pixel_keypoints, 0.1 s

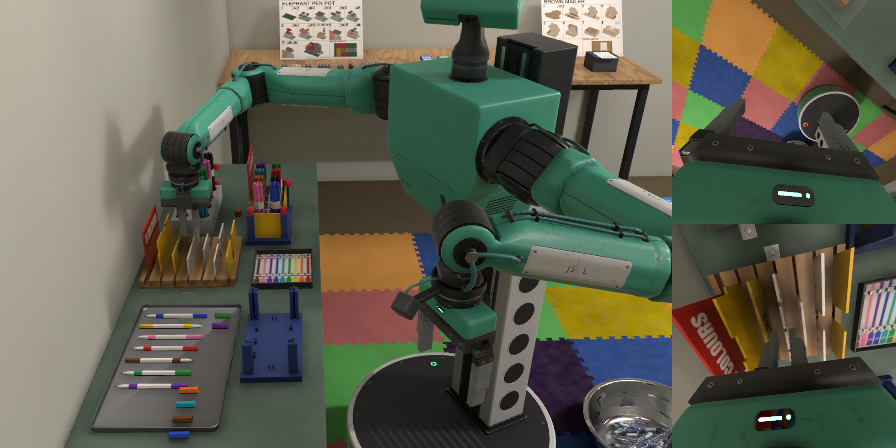R -345 14 1547, -1 87 48, 100 -1 3, 16. L 155 197 893, 0 88 48, -44 -43 79, 110. Base. Camera 850, 0 -88 -48

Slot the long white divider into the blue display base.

R350449505 L619605500586672500640758500 B500500500
